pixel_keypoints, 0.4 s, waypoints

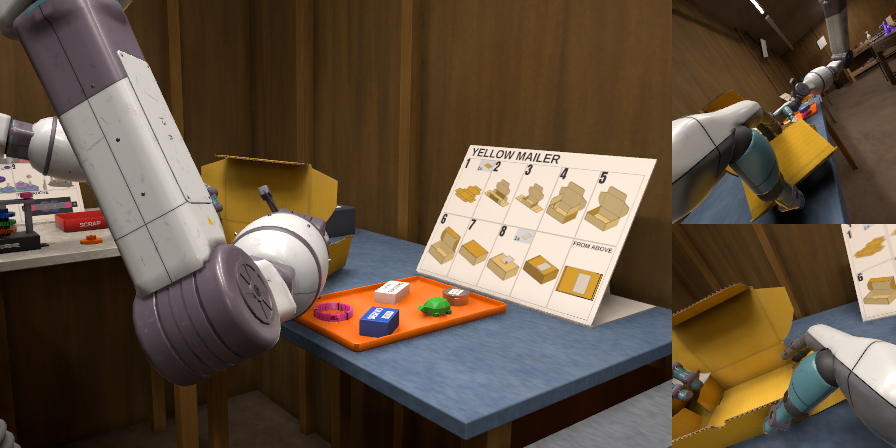R -112 57 1342, -56 36 75, 73 -21 65, 108, tips 21 -4 154, 34 118 157, 5 130 154. L -313 6 1464, 42 89 -18, -64 43 64, 100, tips 21 3 153, 30 -118 154, 6 -118 154. Base. Camera 362, 0 -98 -19

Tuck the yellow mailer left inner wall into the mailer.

R476513503420552502466536501t500502501i496504499m501493501 L346426498355514494383471492t500501500i500500500m500500500 B500500500
